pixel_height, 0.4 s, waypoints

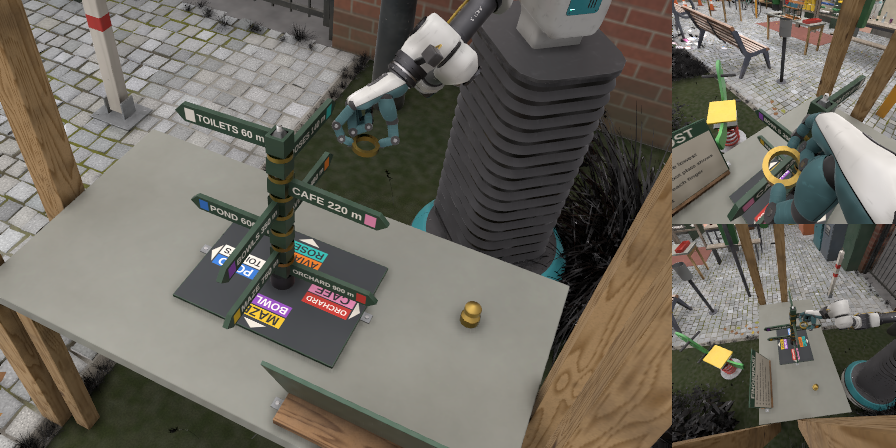R 86 754 884, -3 85 -52, -100 -5 -3, 27, tips 16 18 107, 17 76 108, 6 45 62, -10 43 56, -22 42 51. Base. Camera 1187, 3 73 68, 100 -4 0

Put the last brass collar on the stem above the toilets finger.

R290113485496529496485t501510498i501490498m500499501r500500500l500500500 B500500500
